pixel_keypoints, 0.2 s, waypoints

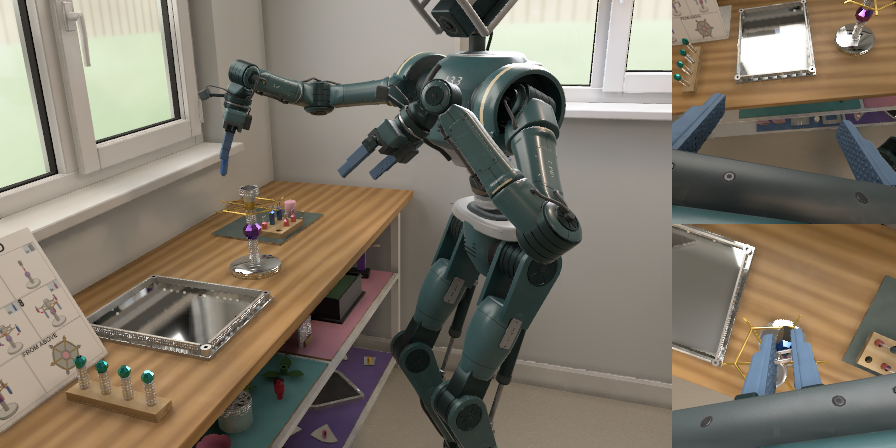R -287 -179 1593, -28 92 26, -18 -32 93, 15. L 49 -102 1205, -67 59 45, 54 -3 84, 110. Base. Camera 660, -3 -94 -33

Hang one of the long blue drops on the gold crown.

R393330471383402474382399465 L568359500540422500507418500
